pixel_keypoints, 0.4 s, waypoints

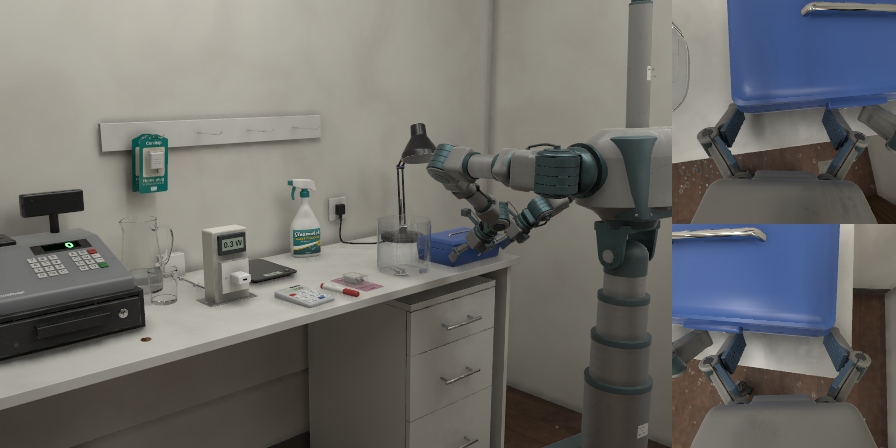R 531 82 2299, -58 60 55, 66 -5 75, 96. L 414 102 2203, -32 56 76, 85 -19 50, 96. Base. Camera 561, -1 -98 -19

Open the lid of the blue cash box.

R681502500645531496661533497 L644514498641533500614550502 B500500500
